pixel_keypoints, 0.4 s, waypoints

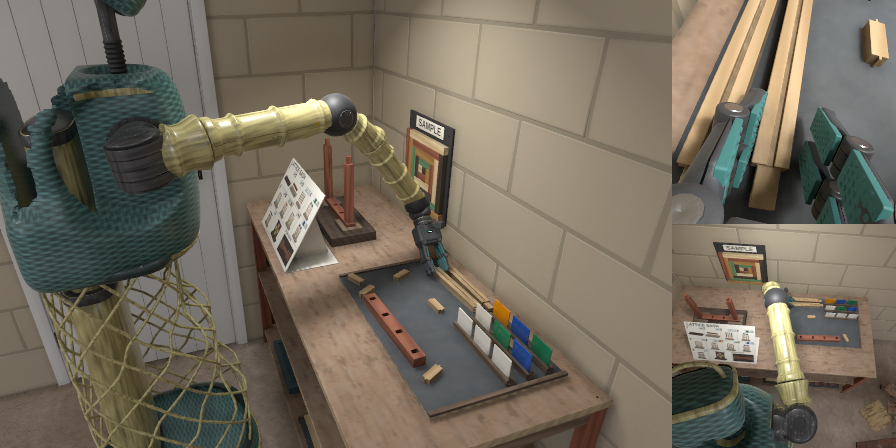R 332 144 1560, 24 93 -29, -95 16 -28, 38. Base. Camera 1670, -2 -90 -44

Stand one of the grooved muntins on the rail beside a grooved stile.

R589513500602563497596565503 B500500500
